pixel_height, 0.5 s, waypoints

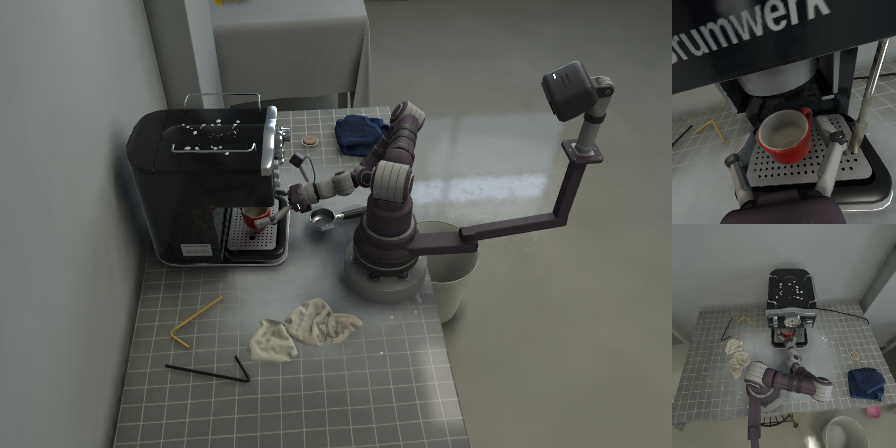R -167 913 952, -95 30 -10, -10 0 99, 73. Camera 1001, 0 71 71, 100 0 0

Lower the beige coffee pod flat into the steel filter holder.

R295196096
